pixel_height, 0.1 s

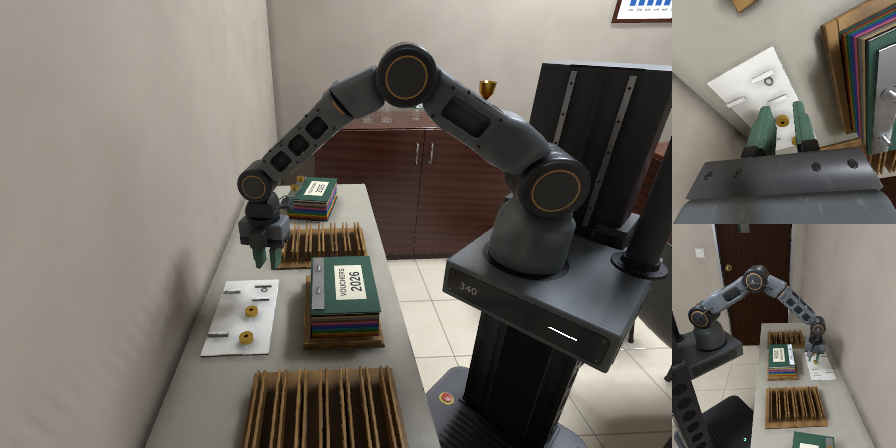R -154 469 723, 1 100 -1, 98 -1 -22, 24. Base. Camera 569, 0 46 89, 100 1 0

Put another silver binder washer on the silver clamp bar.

R263272064501482501500 B500500500
